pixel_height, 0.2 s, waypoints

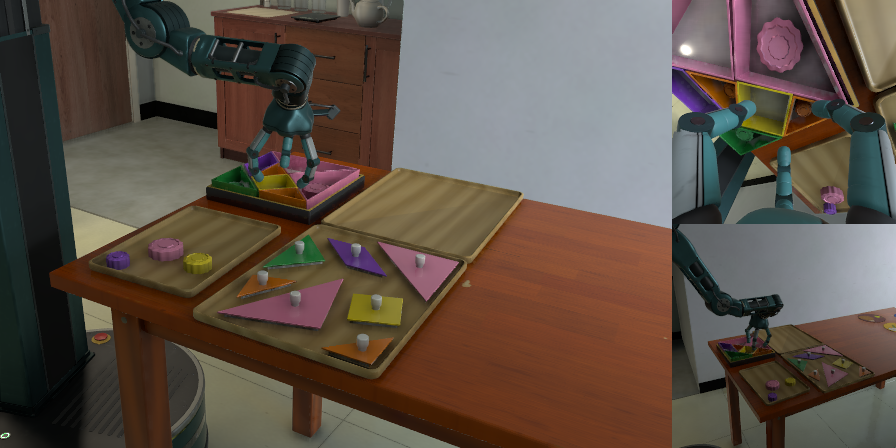R -87 455 1275, -12 98 13, -5 13 -99, 75, tips 0 -46 152, 39 23 152, -39 23 152. Base. Camera 530, 1 40 92, 100 -4 0

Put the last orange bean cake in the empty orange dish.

R277170075509518513501t500500500i501501500m499501500 B500500500
